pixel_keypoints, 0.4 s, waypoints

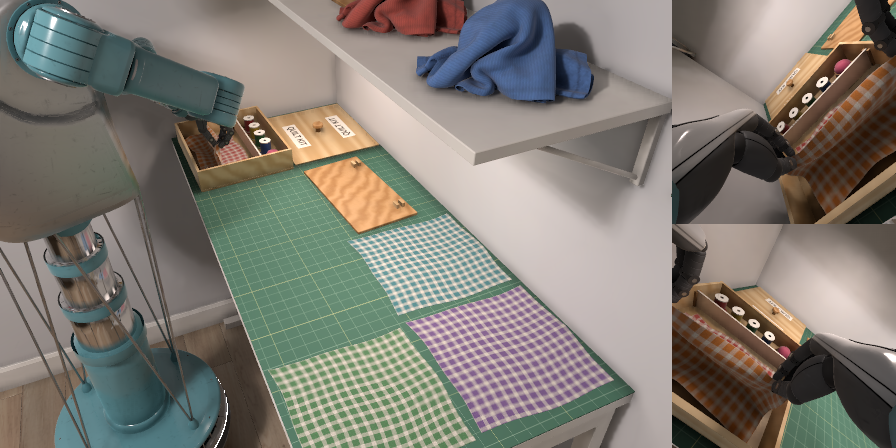R -306 -210 1453, 3 74 68, 91 -30 28, 0, tips 16 42 123, 21 54 125, 4 54 124. L -388 -316 1600, 4 73 68, -91 31 -28, 0, tips 16 -41 123, 21 -55 125, 4 -55 124. Base. Camera 1587, -4 -80 -59

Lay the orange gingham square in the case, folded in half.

R375319504380381505388378505t500509497i499492497m500498499 L358278504363337505370334504t500491497i500507498m500503499 B500500500
